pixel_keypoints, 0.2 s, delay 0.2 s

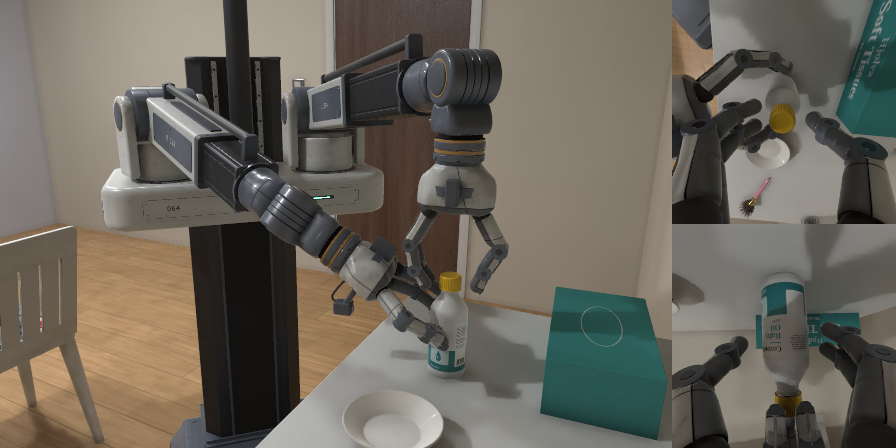R 138 128 687, 81 58 -11, 31 -26 92, 76, tips 0 -47 145, 12 46 147, -12 46 146. L 147 68 669, 0 96 27, 93 9 -35, 46, tips 0 32 145, 12 -31 147, -12 -31 146. Camera 377, -1 -96 -27

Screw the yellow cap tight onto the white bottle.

R526563502595669499605620504t500501500i500501500m500501501 L618415498641560497586551499t500500500i500499500m500500500
